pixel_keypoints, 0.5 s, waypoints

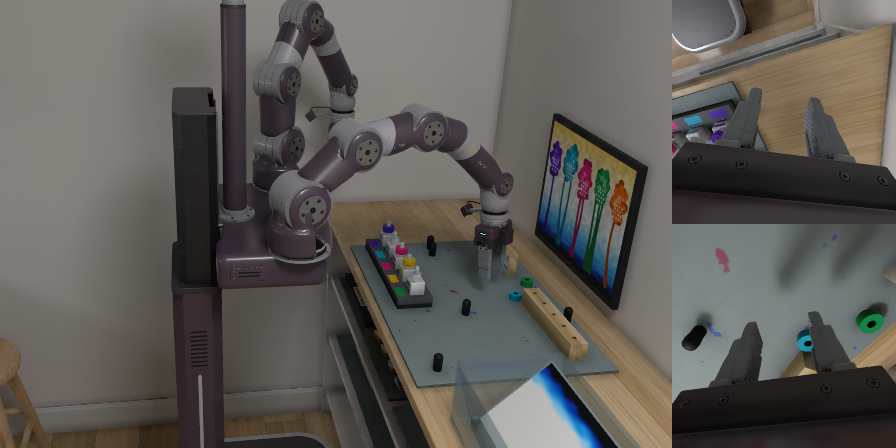R 377 111 1863, 2 94 34, 67 -27 69, 50. L 11 -170 2146, -4 92 40, 28 -37 88, 46. Base. Camera 898, 4 -92 -40

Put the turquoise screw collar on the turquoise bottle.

R681518495672594493685579495 L505346500506403500500414500 B500500500
